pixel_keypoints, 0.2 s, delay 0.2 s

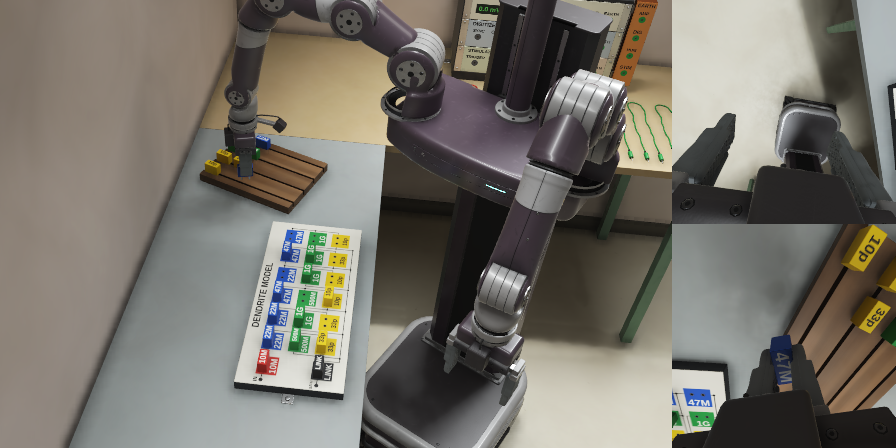R -223 -140 1861, -4 74 68, -16 -67 72, 18. L 236 257 1249, -4 74 67, -80 -43 42, 94. Base. Camera 1270, 4 -74 -67

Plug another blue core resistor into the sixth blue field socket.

R418370484422434489419426481 B500500500
